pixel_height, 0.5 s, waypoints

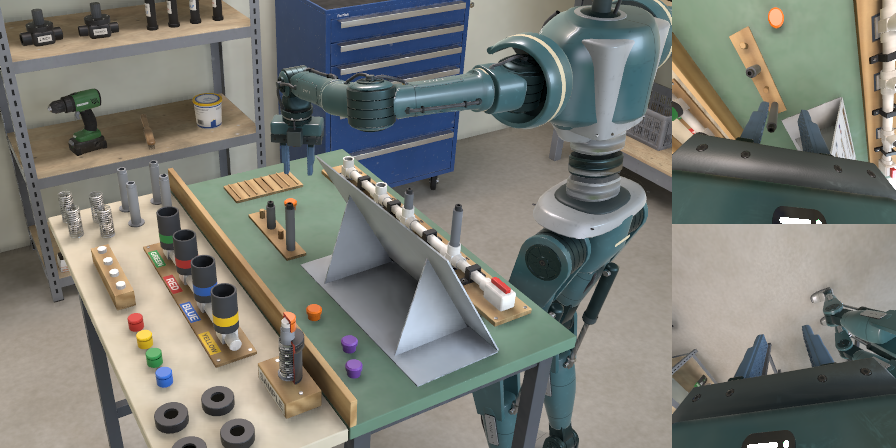R 649 846 2001, 1 100 -1, 46 -1 -89, 50. L -78 813 1569, 1 100 3, 99 -1 -12, 42. Base. Camera 997, 0 52 85, 100 -1 0

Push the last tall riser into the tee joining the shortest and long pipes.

R568108151500500500500 L288191160497488501500 B500500500
